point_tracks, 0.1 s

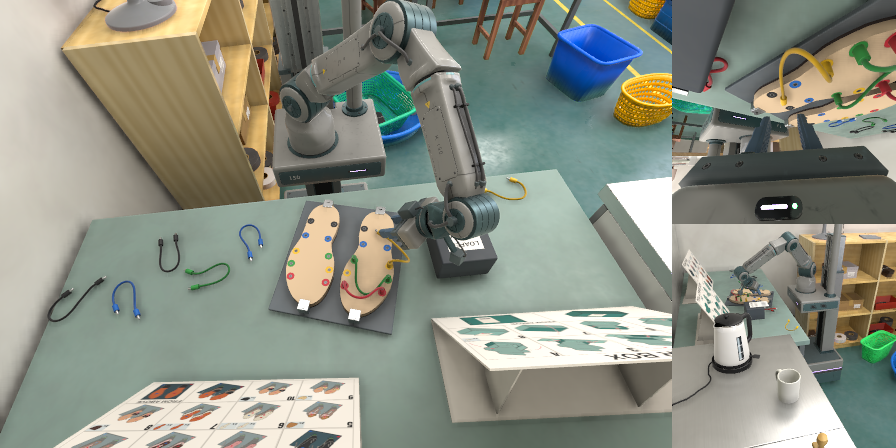R 126 6 746, -44 8 89, -66 65 -38, 37. Camera 1516, -8 -57 -82
0: (426.4, 220.9, 0.639)
1: (397.3, 217.4, 0.757)
2: (382.5, 233.8, 0.735)

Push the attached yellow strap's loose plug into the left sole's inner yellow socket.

0: (424.4, 230.5, 0.659)
1: (395.0, 221.3, 0.775)
2: (379.8, 237.1, 0.754)
